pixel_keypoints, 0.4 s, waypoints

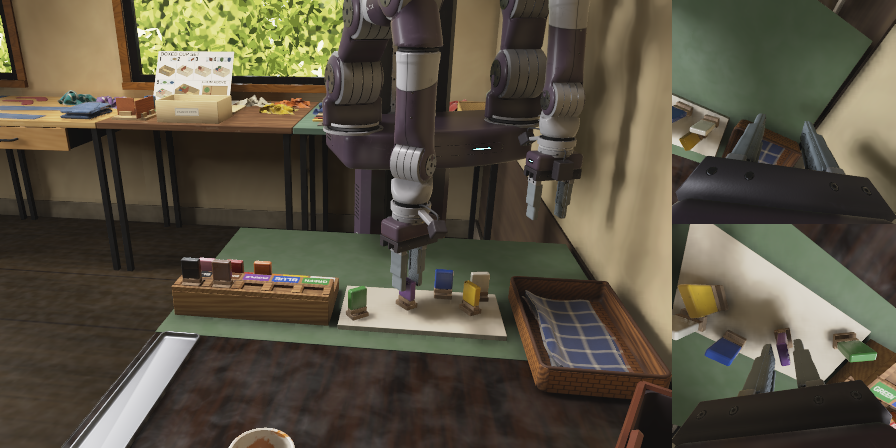R 131 103 1020, 0 93 36, -83 20 -52, 28. L 425 -25 1119, 0 93 36, 99 -6 15, 50. Base. Camera 525, 0 -93 -36

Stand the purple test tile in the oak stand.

R573497503578583501561592504 L716394500724479500692482500 B500500500
